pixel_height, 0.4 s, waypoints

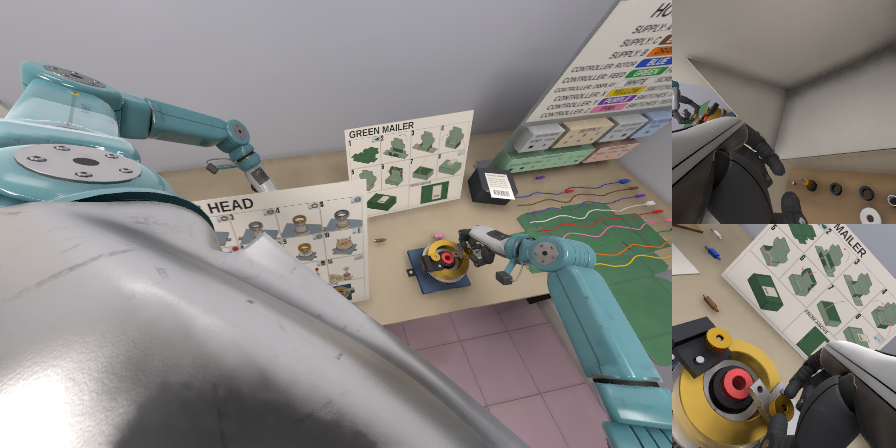R 366 574 260, 0 100 -1, -28 1 96, 10, tips 18 30 106, 17 66 107, 7 44 73. L -201 568 415, 0 100 0, -75 0 66, 11, tips 17 -28 107, 18 -66 107, 6 -44 74. Base. Head 39 58. Camera 674, 0 85 53, 100 0 0

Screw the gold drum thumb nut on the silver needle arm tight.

R467252101501581499496t500503499i500497499m500500496 L271206106500500500501t500500500i500500500m499500500 B500500500
